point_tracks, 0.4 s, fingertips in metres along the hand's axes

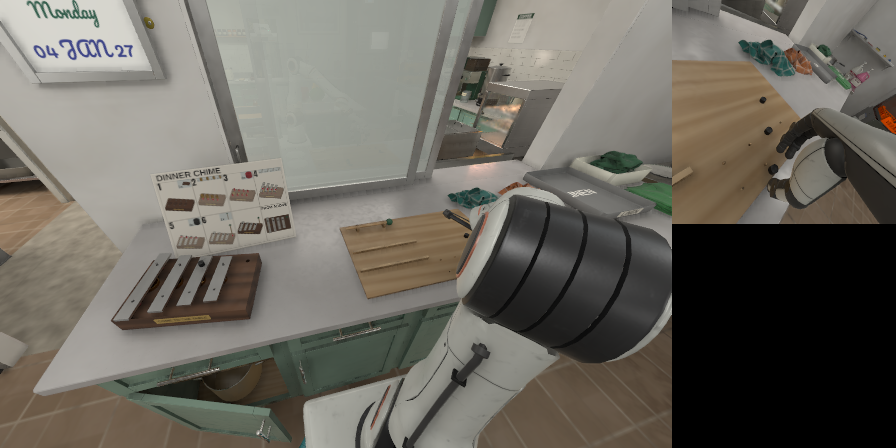R 468 136 762, -1 78 63, 83 -35 44, 48, tips 22 32 177, 33 101 178, 9 101 178, -14 57 94, -31 56 84. Base. Camera 1563, 0 -77 -64
0: (488.0, 236.9, 0.686)
1: (466.9, 267.2, 0.747)
2: (478.2, 258.8, 0.776)
3 thumb: (0.022, 0.032, 0.177)
4 index: (0.033, 0.101, 0.178)
5 middle: (0.009, 0.101, 0.178)
6 ring: (-0.014, 0.057, 0.094)
7 little: (-0.031, 0.056, 0.084)
base: (0.000, 0.000, 0.000)

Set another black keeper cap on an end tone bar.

0: (486.5, 240.8, 0.696)
1: (466.8, 269.3, 0.760)
2: (475.6, 262.6, 0.783)
3 thumb: (0.022, 0.041, 0.177)
4 index: (0.033, 0.093, 0.178)
5 middle: (0.009, 0.093, 0.178)
7 little: (-0.030, 0.056, 0.084)
